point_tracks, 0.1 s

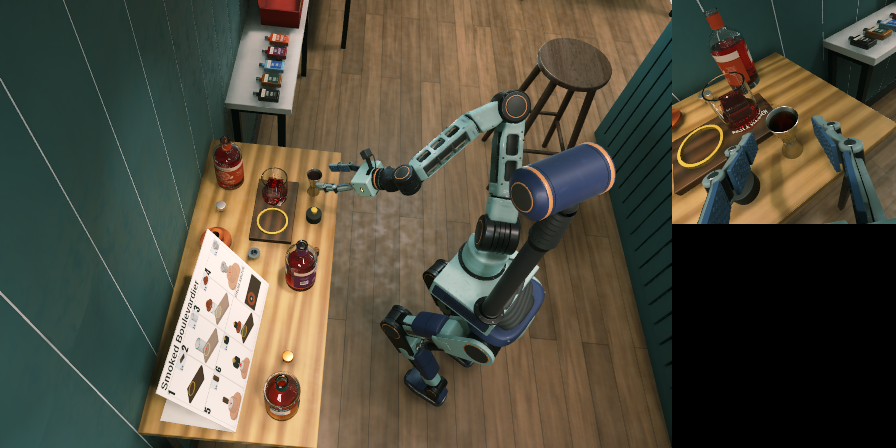R -22 -145 1726, -78 -8 62, 47 -72 50, 72. Base. Camera 2330, 7 -54 -84
0: (359.4, 177.3, 1.652)
1: (320.8, 186.4, 1.703)
2: (335.1, 166.0, 1.749)
base: (0.000, 0.000, 0.000)

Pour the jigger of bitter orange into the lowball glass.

0: (355.6, 178.8, 1.667)
1: (317.5, 187.8, 1.718)
2: (331.8, 167.5, 1.764)
